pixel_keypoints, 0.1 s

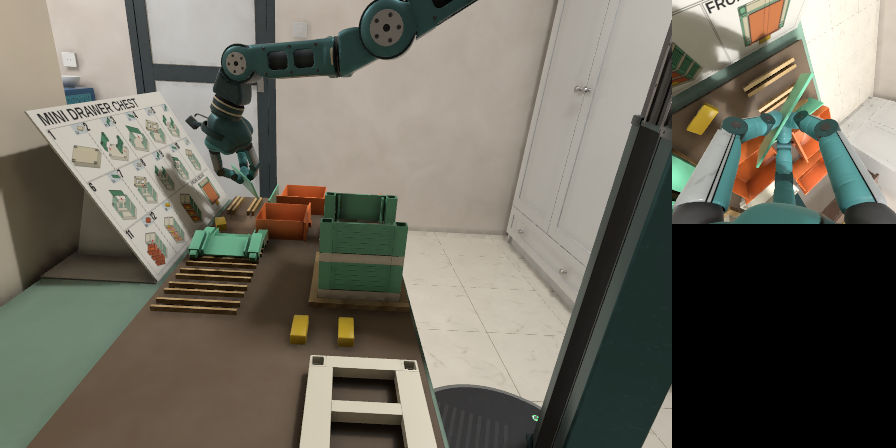R -203 -107 874, 10 65 76, 82 -48 31, 0, tips 0 -11 152, 5 3 151, -6 3 151. Base. Camera 345, 5 -93 -38

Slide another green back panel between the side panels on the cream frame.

R395366468402438474416415493t500526483i472483474m529483475 B500500500
